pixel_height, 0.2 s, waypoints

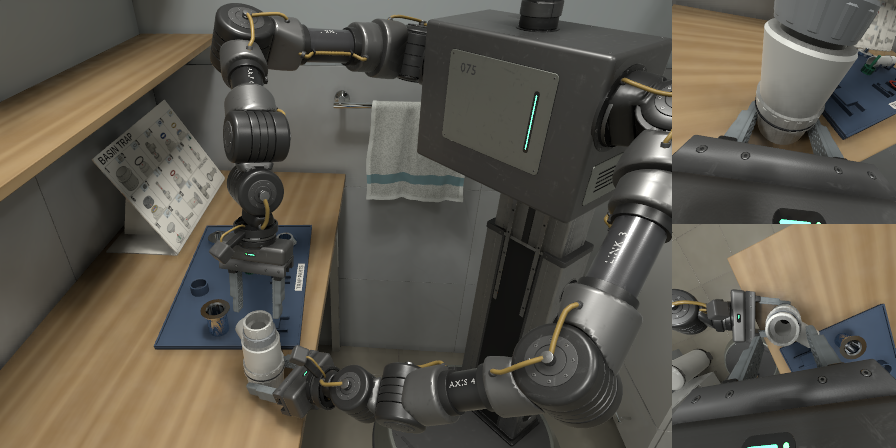R -141 555 609, -5 98 -21, -97 0 25, 60. L -138 711 597, -79 36 50, 53 -1 85, 65. Base. Camera 729, -1 54 84, 100 2 0

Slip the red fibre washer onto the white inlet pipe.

R261281181498495500500 L266373018500500500490 B500500500
